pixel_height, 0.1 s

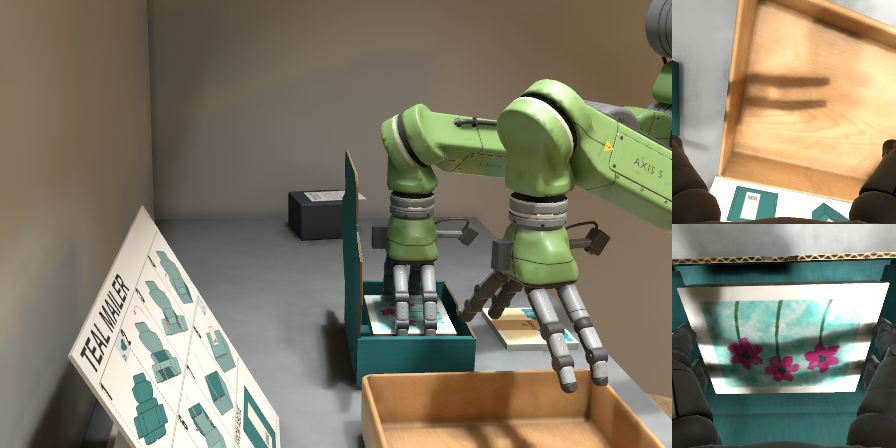R 108 463 1232, 0 100 0, 6 0 -100, 126, tips 19 -80 142, 18 81 141, -18 81 141, -18 -81 141. L 215 400 955, 0 100 0, 36 0 -93, 126, tips 18 102 127, 18 -101 129, -18 -103 129, -18 102 129. Base. Camera 517, 0 26 97, 100 -2 0

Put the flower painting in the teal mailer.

R406337024500500501500t500519506i500469509m500473508r500530508 L526355117t500500500i500498500m500500500r500500500 B500500500
